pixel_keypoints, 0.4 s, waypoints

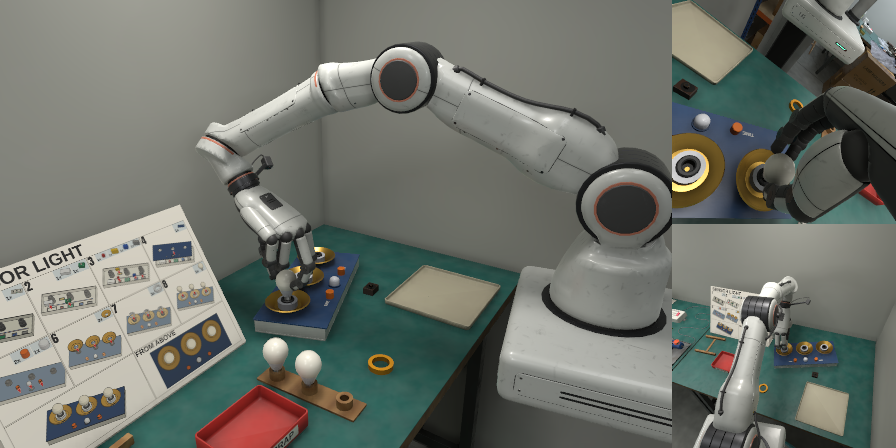R -101 106 1042, 2 93 37, 82 20 -53, 41, tips 20 33 177, 34 94 178, 8 96 179, -14 60 80, -31 60 72. Base. Camera 594, -1 -93 -37

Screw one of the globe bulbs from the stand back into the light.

R446495500432577480467572522t501496500i499509500m500508500r500497508l501497509 B500500500
